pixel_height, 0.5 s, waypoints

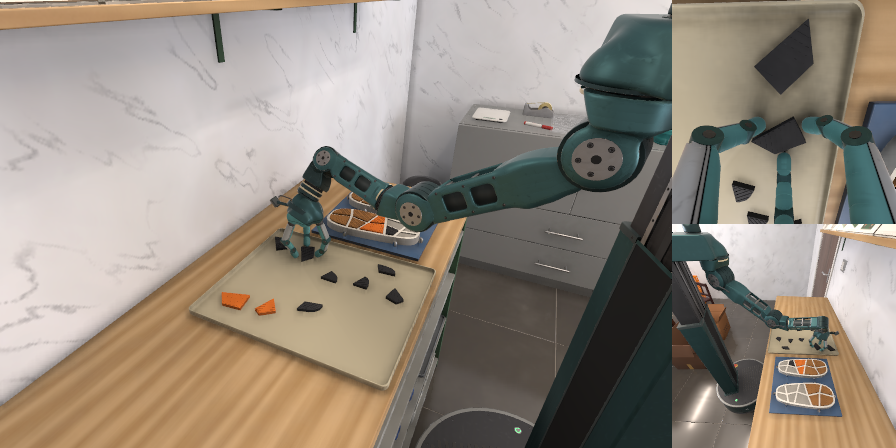R -74 603 877, 0 100 0, 84 0 55, 50, tips 0 -34 152, 29 17 152, -29 16 152. Base. Camera 622, 0 51 86, 100 -1 0

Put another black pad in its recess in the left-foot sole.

R306249016499500500474t500511500i493495500m506496501 B500500500
